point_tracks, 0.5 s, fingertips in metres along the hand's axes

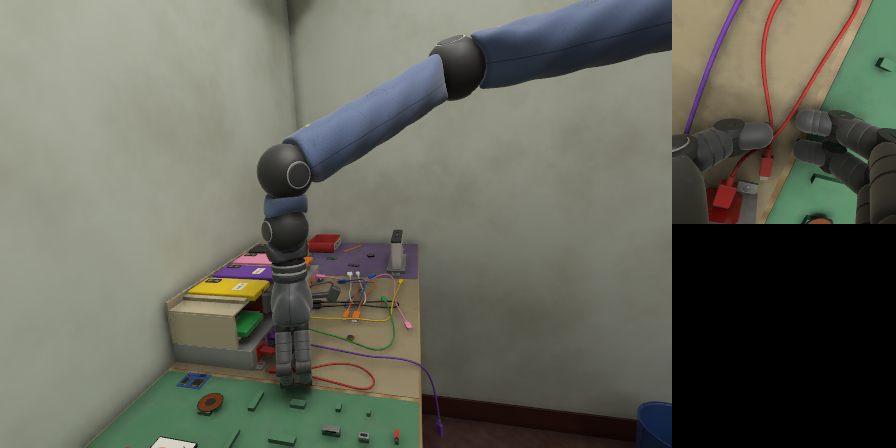R -68 268 592, 7 99 14, 7 13 -99, 19, tips 0 -22 158, 15 20 161, -15 19 160. Base. Camera 1200, -5 -97 -23
0: (291.7, 308.7, 0.575)
1: (297.7, 366.5, 0.611)
2: (296.8, 379.0, 0.573)
3 thumb: (0.000, -0.022, 0.158)
4 index: (0.015, 0.020, 0.161)
5 middle: (-0.015, 0.019, 0.160)
base: (0.000, 0.000, 0.000)

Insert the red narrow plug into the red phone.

0: (291.7, 308.9, 0.556)
1: (297.8, 368.8, 0.591)
2: (296.9, 381.5, 0.554)
3 thumb: (0.000, -0.021, 0.159)
